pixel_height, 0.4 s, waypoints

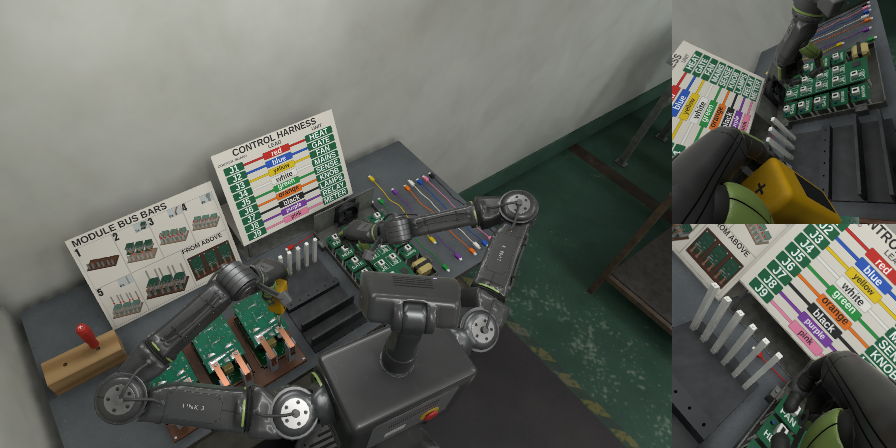R 104 1166 846, -8 100 6, -78 -10 62, 9, tips 17 30 106, 18 64 108, 6 43 74, -10 40 66, -22 39 59. L -95 1052 628, 4 100 0, -42 2 -91, 35, tips 16 -20 124, 21 -72 126, 5 -70 125, -13 -64 122, -27 -66 109. Base. Camera 1339, 4 78 63, 100 -5 0

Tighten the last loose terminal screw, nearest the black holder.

R351250173500500500499t500500500i499499500m500500500r500500500l500500499 L276293280499500499485t504458483i500526492m500513495r500500500l500499500 B500499500
